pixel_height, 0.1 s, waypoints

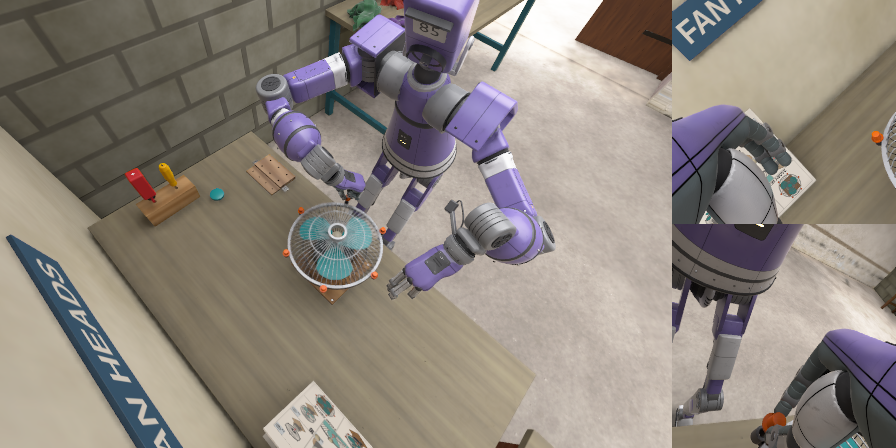R 105 826 588, 1 100 1, 98 -1 19, 3, tips 15 33 124, 16 57 125, 7 45 63, -10 42 56. L 215 681 249, -9 99 -5, 85 10 51, 64, tips 15 -7 124, 24 -86 125, 7 -87 125, -10 -40 66. Base. Camera 1040, 7 86 50, 100 -8 0

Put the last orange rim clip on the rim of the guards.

R347197204500500500497t501508498i501493498m500500500r500500500 L406282360500502500501t500500500i500500500m500500500r500500500 B500500500
